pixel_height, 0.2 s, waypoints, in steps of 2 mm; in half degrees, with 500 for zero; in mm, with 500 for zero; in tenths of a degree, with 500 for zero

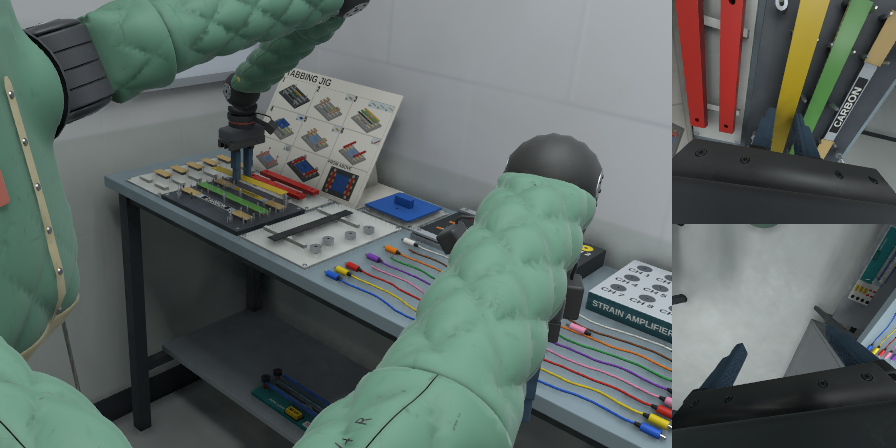R 209 428 637, 0 100 0, 19 0 98, 110. L -198 613 1724, 0 100 0, -66 0 -75, 24. Base. Camera 1500, 2 39 92, 100 -5 0

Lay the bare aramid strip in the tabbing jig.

R517372536 L241175440500504500494 B500500500
